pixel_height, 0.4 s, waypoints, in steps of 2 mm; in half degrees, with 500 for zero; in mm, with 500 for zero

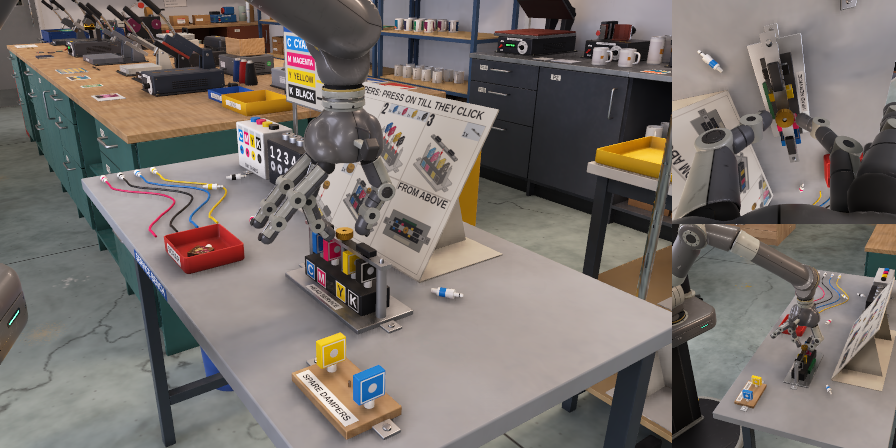R 9 333 825, 0 100 0, -95 0 -31, 32, tips 0 -28 176, 30 125 157, 0 27 178, -30 124 157. Camera 1332, -1 37 93, 100 2 0

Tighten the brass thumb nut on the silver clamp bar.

R344223499500501500489t500508500i500500501m500497500r500500500
